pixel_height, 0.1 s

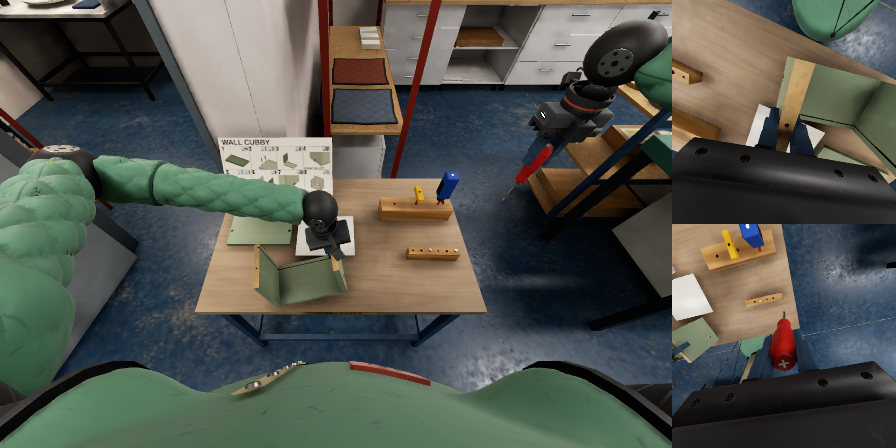R 445 387 447, 0 100 0, 100 0 0, 27. L -8 667 367, 15 99 2, -98 16 -16, 16. Base. Head 0 54. Camera 857, 0 82 57, 100 0 0

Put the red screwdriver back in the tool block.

R536158470500500500473 L334256167498501512484 B500500500
